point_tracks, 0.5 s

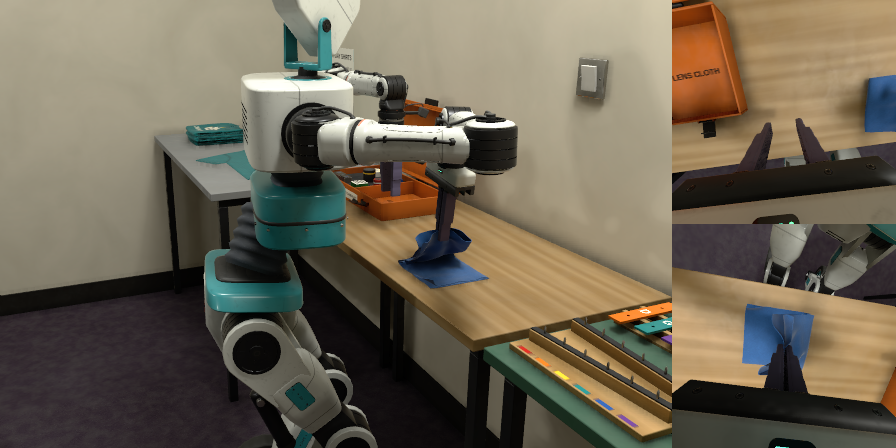R 235 22 1547, -5 90 43, -38 -41 83, 3. L 141 -90 1805, 1 95 30, 38 27 -88, 44. Base. Camera 576, -1 -95 -30
0: (447.6, 182.9, 1.495)
1: (443.7, 235.2, 1.537)
2: (438.6, 230.9, 1.556)
10: (390.2, 142.2, 1.769)
11: (395.3, 190.9, 1.776)
12: (384.2, 185.3, 1.833)
base: (0.000, 0.000, 0.000)

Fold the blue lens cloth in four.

0: (458.4, 209.4, 1.467)
1: (454.5, 262.3, 1.507)
2: (449.7, 258.3, 1.524)
10: (390.2, 142.2, 1.769)
11: (395.3, 191.0, 1.777)
12: (384.2, 185.3, 1.833)
